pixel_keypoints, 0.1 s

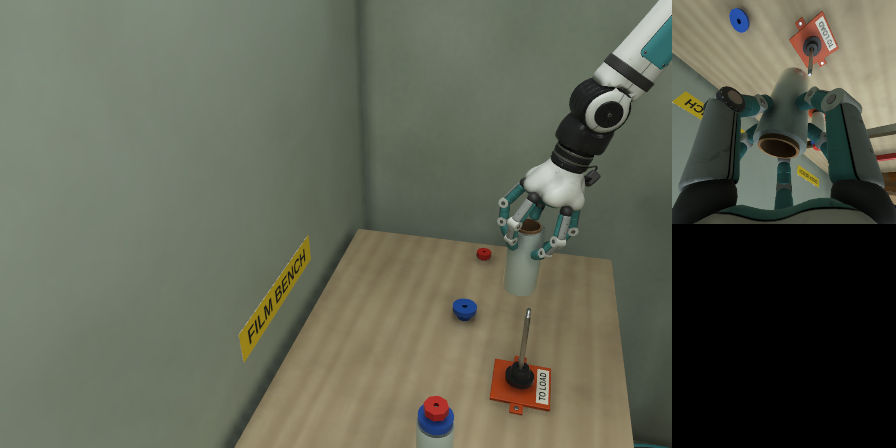R 329 27 997, -27 82 51, -34 42 -84, 53, tips 0 -35 146, 34 -11 146, 20 27 146, -20 28 146, -33 -10 146. Base. Camera 1675, -6 -86 -51

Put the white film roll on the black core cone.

R731450485699528478700551489t500513495i482506493m489485493r512484492l517505493 B500500500
